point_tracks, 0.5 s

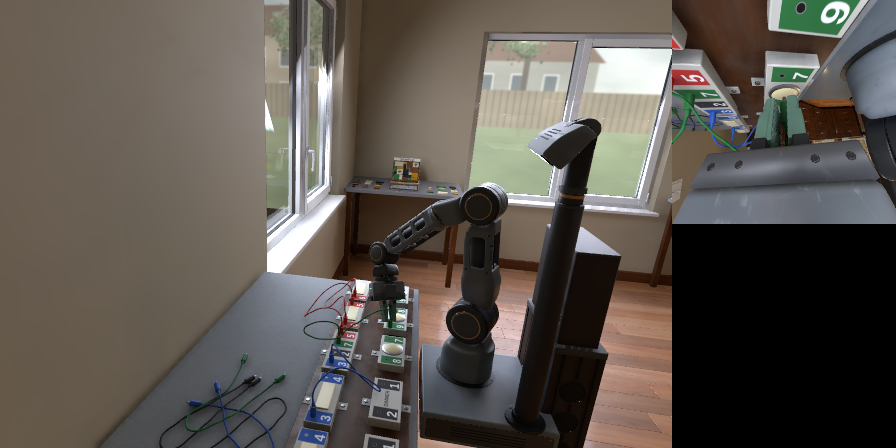R 154 273 1175, 5 97 -23, 99 -1 15, 11. Base. Camera 677, 4 -96 -29
0: (384.8, 275.5, 1.203)
1: (382.7, 317.0, 1.173)
2: (393.2, 316.5, 1.177)
base: (0.000, 0.000, 0.000)

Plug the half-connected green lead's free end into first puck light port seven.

0: (384.3, 284.8, 1.214)
1: (384.0, 326.0, 1.185)
2: (390.7, 325.6, 1.188)
